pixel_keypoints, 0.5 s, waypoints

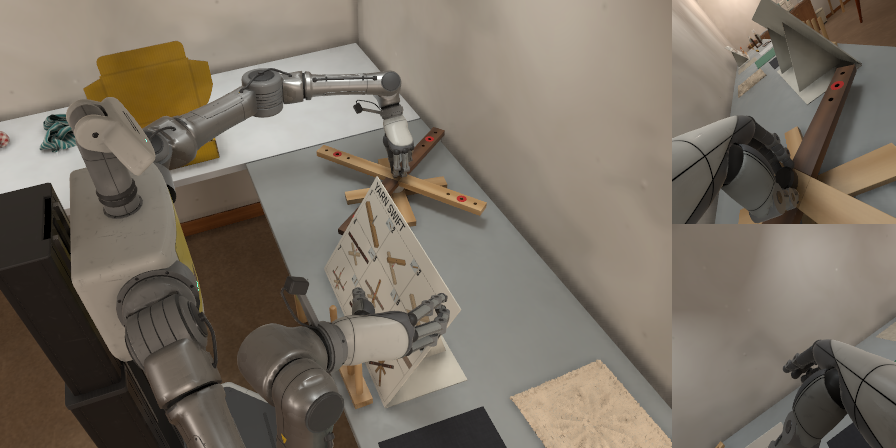R 91 108 853, 29 -30 91, 96 16 -25, 104, tips 9 -10 133, 25 112 135, 7 113 135, -11 113 131. L 170 -157 1661, 6 73 68, -34 -63 70, 23, tips 15 -31 134, 26 -69 135, 7 -71 135, -11 -47 60. Base. Camera 1125, -6 -72 -69

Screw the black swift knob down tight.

R543665500520596500603620501 L558364500554409502561425498t500501500i500499500m500500500r500501501 B500500500
